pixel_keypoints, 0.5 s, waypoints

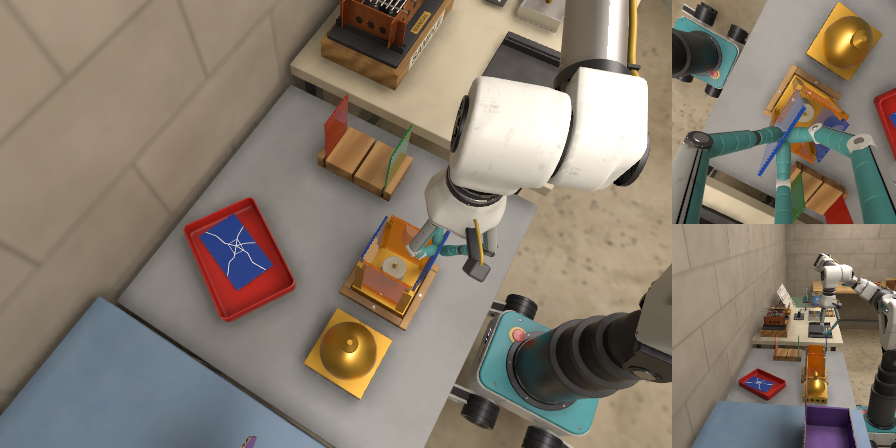R 142 32 647, 2 36 93, -87 -45 20, 1, tips 0 -9 199, 5 3 198, -6 3 198. Base. Camera 872, 0 -40 -92

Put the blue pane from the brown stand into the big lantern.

R612496576602548561586537562t501517493i494488495m503489497
